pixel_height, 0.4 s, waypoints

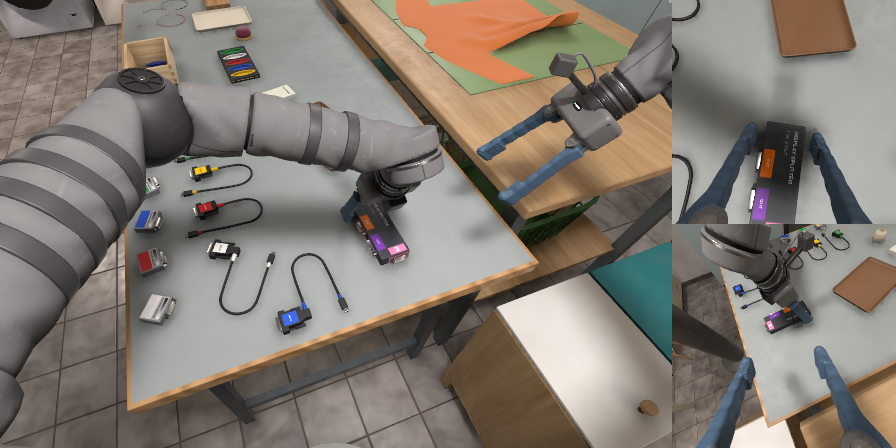R 270 426 443, -63 78 -4, -7 0 100, 92. L 67 571 493, -15 91 39, 93 0 36, 82. Camera 600, 0 79 62, 100 0 0

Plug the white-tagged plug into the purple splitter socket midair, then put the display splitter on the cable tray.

L367207022500500500460
